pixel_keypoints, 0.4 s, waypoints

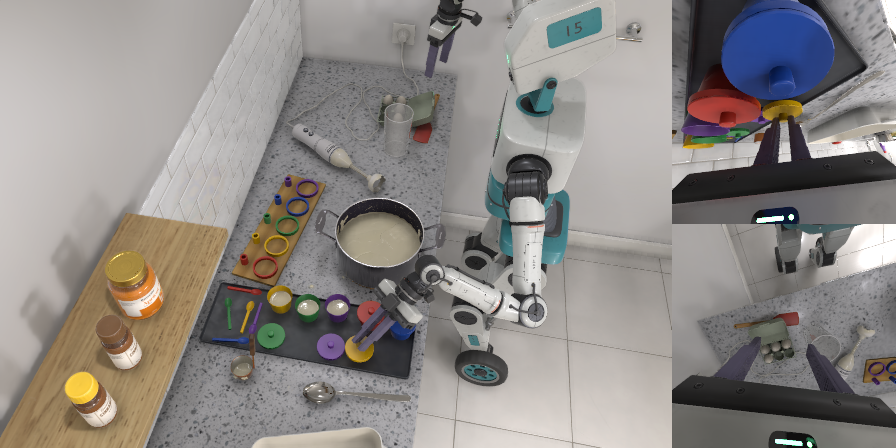R 317 -500 1863, -6 60 80, -58 63 -52, 85. L 63 303 1502, -64 73 22, 55 64 -54, 15. Base. Camera 2320, -1 -63 -77

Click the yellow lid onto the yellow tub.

R606214500 L526601486496653491493644486 B500500500
